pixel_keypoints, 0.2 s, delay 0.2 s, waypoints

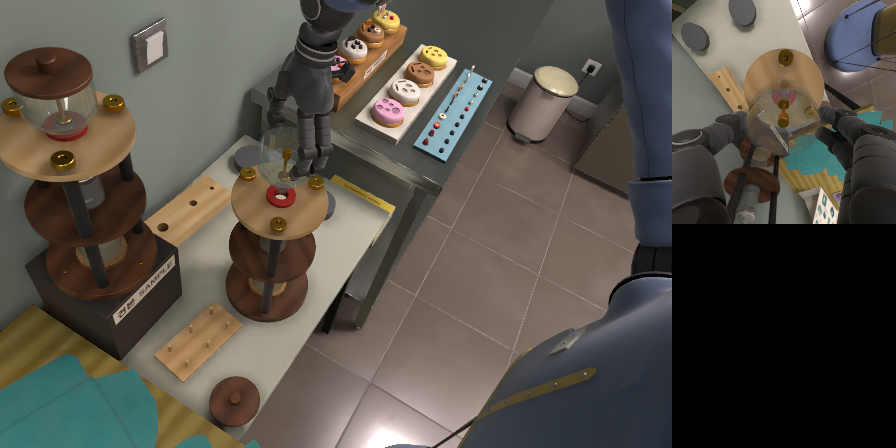R -80 -133 881, -27 64 72, 48 74 -47, 89, tips 0 -58 177, 15 53 178, -15 54 178. Camera 1816, 18 -61 -77

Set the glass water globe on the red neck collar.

R467316523441371517464425526t500517499i500487499m500487499
